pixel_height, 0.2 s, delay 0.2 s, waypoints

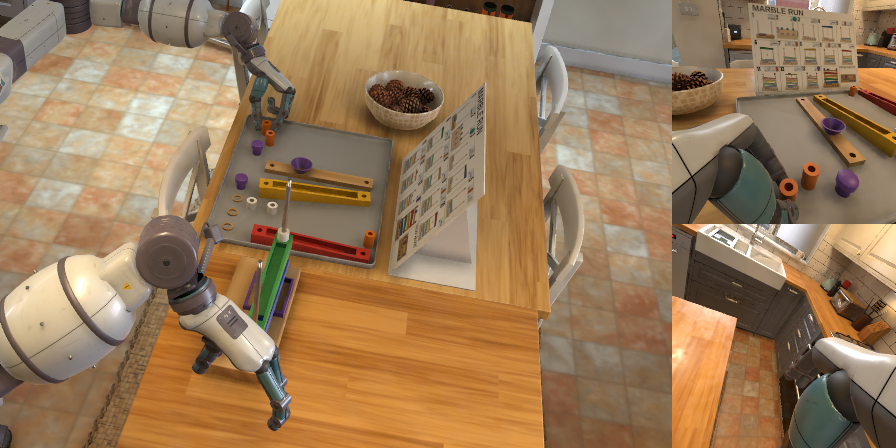R -12 1058 832, 0 100 0, 85 0 -52, 119, tips 21 -14 152, 30 130 154, 6 130 155. L -11 1321 1870, -10 82 -56, -99 -1 16, 6, tips 21 -37 153, 24 -74 155, 9 -54 84. Base. Camera 1345, 8 65 75, 99 -12 0

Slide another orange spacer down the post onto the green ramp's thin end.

R239387288500499500500t500500500 L268113059500500499494t501491498i501509498m500500495 B500500500
